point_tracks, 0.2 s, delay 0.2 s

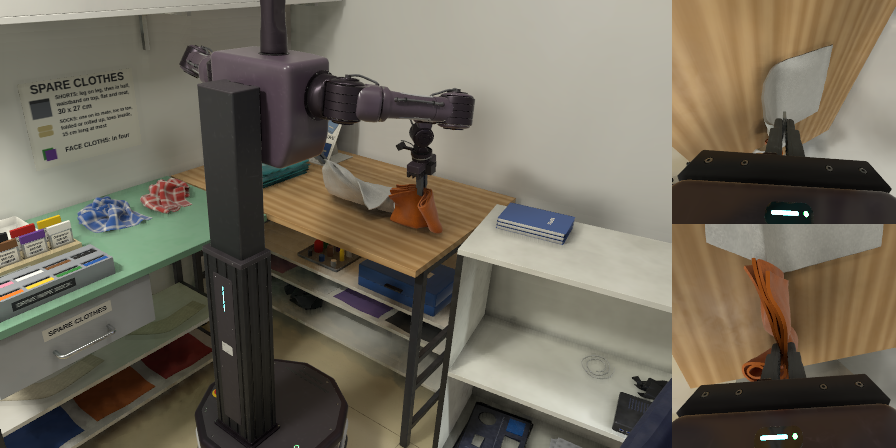R 291 -113 1894, 9 83 55, 63 -48 61, 9. L -48 -237 2065, 58 64 50, 54 -76 34, 4. Base. Camera 1661, 2 -90 -43
0: (420.6, 158.1, 1.828)
1: (418.6, 191.7, 1.885)
2: (423.2, 187.8, 1.903)
10: (302.1, 135.6, 2.006)
11: (323.8, 156.5, 2.070)
12: (320.2, 161.3, 2.061)
base: (0.000, 0.000, 0.000)

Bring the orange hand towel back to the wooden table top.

0: (419.3, 166.1, 1.819)
1: (417.4, 199.3, 1.877)
2: (421.5, 196.0, 1.892)
10: (298.5, 144.0, 1.996)
11: (320.4, 165.4, 2.057)
12: (317.0, 169.8, 2.049)
